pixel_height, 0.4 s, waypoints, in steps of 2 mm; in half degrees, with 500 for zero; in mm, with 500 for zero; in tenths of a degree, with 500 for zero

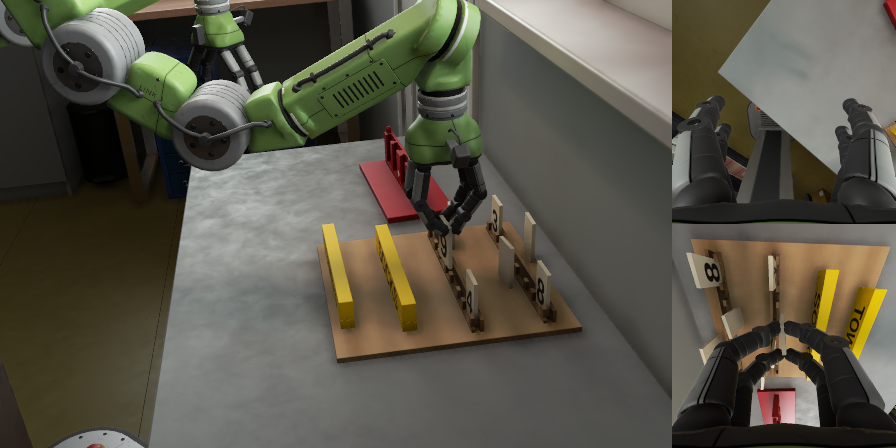R 107 468 876, 1 100 0, -99 0 -17, 0, tips 19 -10 146, 18 7 146, -18 7 146, -18 -7 146. L -235 416 1324, 0 100 0, 78 0 -62, 126, tips 18 74 147, 18 -74 147, -18 -74 147, -18 74 147. Base. Camera 1389, -4 47 88, 100 8 0

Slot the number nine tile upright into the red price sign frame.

R429170481500501500499t500509496i500487494m500487494r500513494 L224093486500500500500 B500499500
